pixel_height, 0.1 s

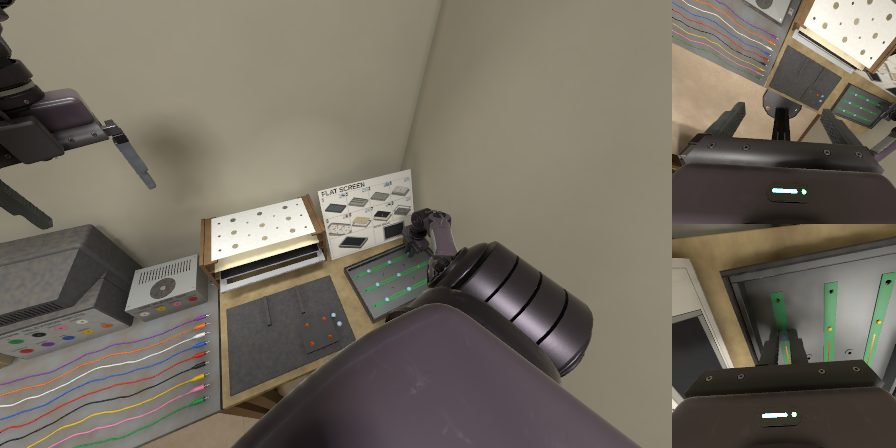R 314 789 561, 0 100 0, 36 0 -93, 14. L -330 203 238, 0 100 0, 73 0 68, 110. Base. Head -43 47. Camera 806, 0 73 68, 100 0 0

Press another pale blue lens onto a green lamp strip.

R408252016500500500515 L096196604 B500500500 E500500
